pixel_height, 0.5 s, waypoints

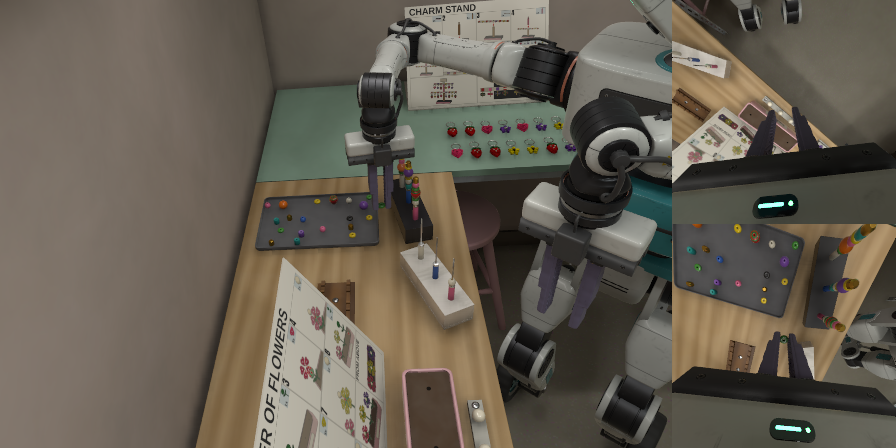R 31 724 890, -1 100 1, 99 1 11, 15. L 241 566 454, 0 100 0, 75 0 -66, 30. Base. Camera 864, -6 66 75, 100 9 0

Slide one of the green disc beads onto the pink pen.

R428224184499484499485 L561307298 B500500500
